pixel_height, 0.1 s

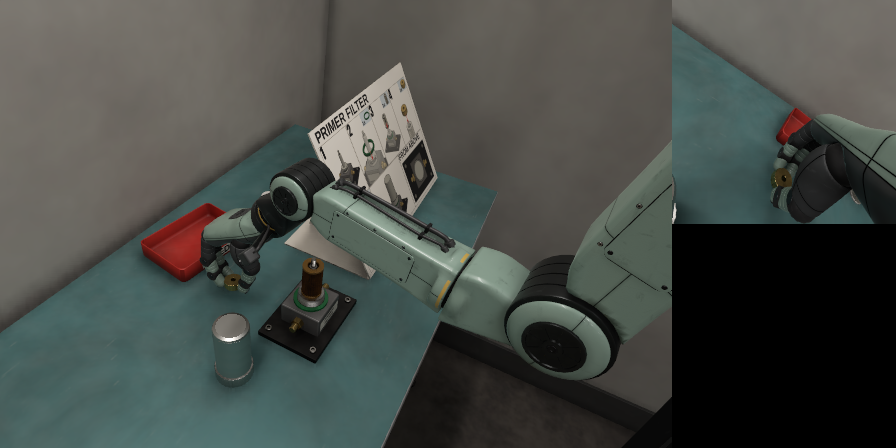R -125 587 557, 0 100 -2, -83 1 55, 21, tips 17 36 148, 31 75 149, 9 77 150, -14 52 68. Camera 636, 5 63 78, 100 -9 0

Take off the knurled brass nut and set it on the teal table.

R231287029501508500485t505538483i497482493m498478490r500500500
